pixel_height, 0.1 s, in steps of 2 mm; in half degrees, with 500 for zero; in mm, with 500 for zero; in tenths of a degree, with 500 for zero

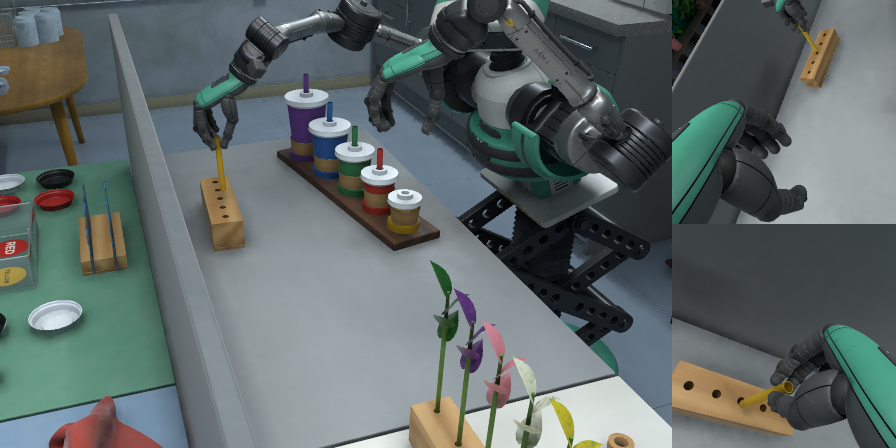R -229 534 1312, 0 100 0, -100 0 -7, 4, tips 16 36 124, 21 56 125, 3 55 125, -13 50 122, -28 52 109. L 104 383 1017, -1 100 0, 90 0 -44, 44, tips 15 -17 124, 21 -76 126, 4 -76 125, -12 -77 122, -28 -79 110. Base. Camera 1495, 0 48 88, 100 0 0

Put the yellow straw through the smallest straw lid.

R231130493500490500496t500503500i500499500m500498499r500500500l500500500 L406122556500500500499t500501500i500500500m500500500r500500500l500500500 B500500500
